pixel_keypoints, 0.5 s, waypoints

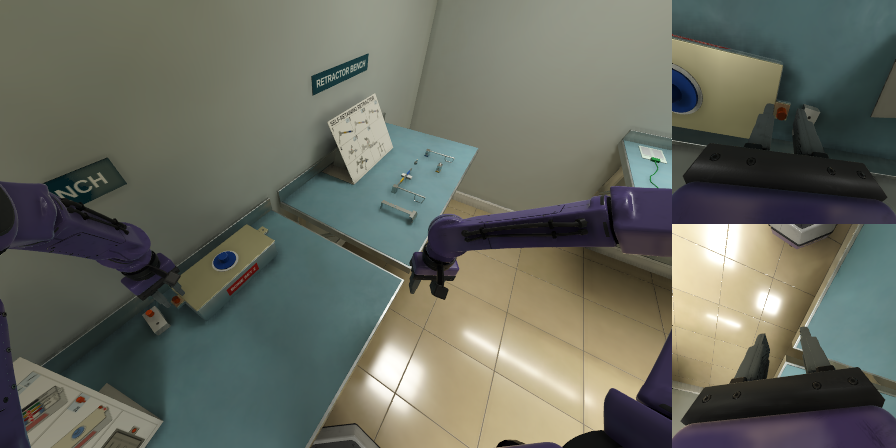R 229 167 655, 0 69 72, -100 -3 3, 44. L -432 190 656, 2 70 71, -53 61 -59, 29. Base. Camera 1539, 0 -70 -72

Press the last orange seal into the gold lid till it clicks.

R593565474593605477568604477 L308582289327640316348612325 B500500500
